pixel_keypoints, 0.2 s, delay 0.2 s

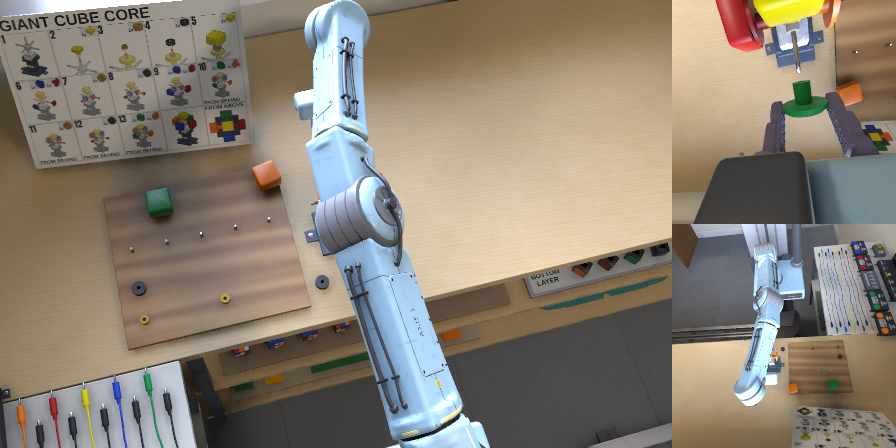R 15 -158 1311, 7 74 67, -96 23 -15, 41. Base. Camera 1336, 6 -40 -92

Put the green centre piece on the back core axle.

R502289524519372522493382523 B500500500
